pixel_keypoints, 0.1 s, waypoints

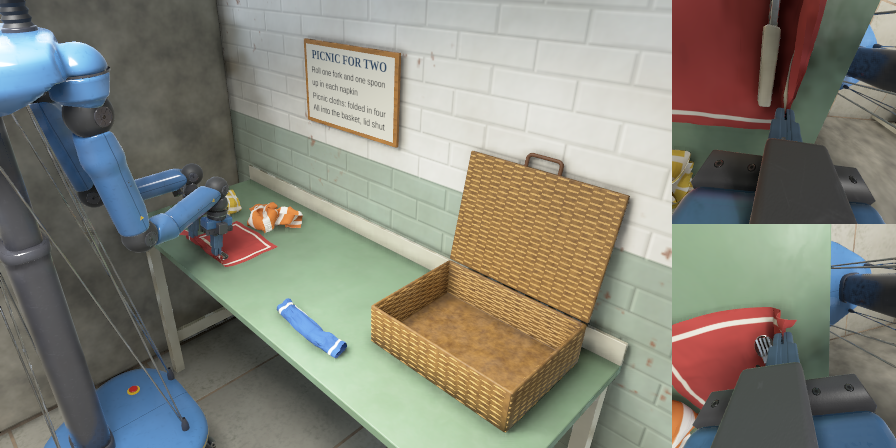R -405 91 1769, -9 93 37, -75 18 -64, 2. L -518 33 1893, -9 92 37, -74 19 -64, 2. Base. Camera 1772, -3 -88 -47

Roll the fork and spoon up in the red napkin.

R388485508388534506380535502 L363462507357509501365508506 B500501500
